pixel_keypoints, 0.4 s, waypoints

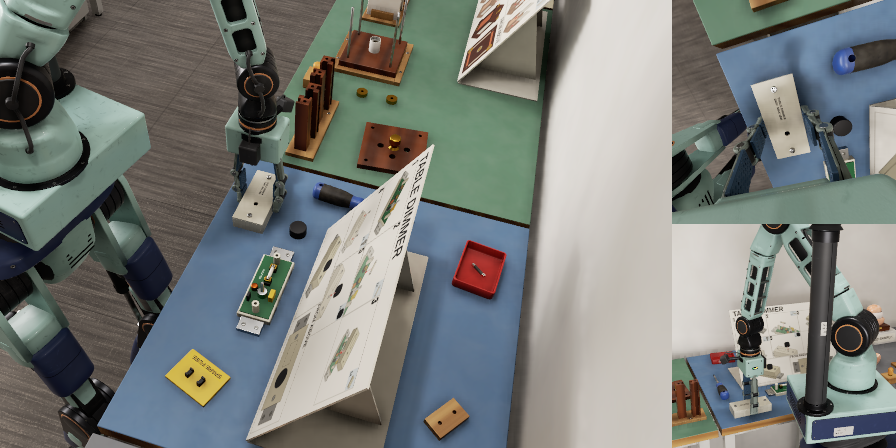R -144 -53 1187, -7 65 76, 96 25 -13, 57. Base. Camera 1750, 7 -65 -76

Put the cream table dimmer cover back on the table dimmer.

R422354458405424461440438461 B500500500
